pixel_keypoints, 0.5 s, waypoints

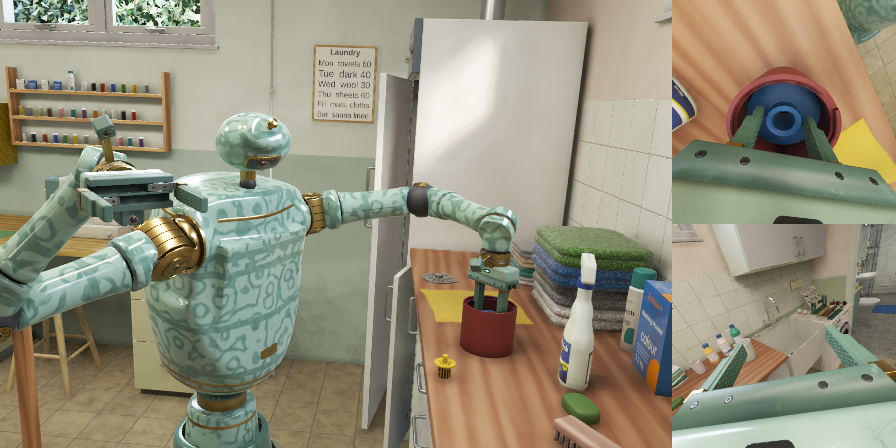R -224 -21 684, 63 26 -73, -77 10 -63, 110. L 361 210 1301, -5 98 20, -55 -20 81, 55. Base. Camera 558, 4 -98 -22

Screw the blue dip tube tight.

R287444500 L656557500636630474666631527
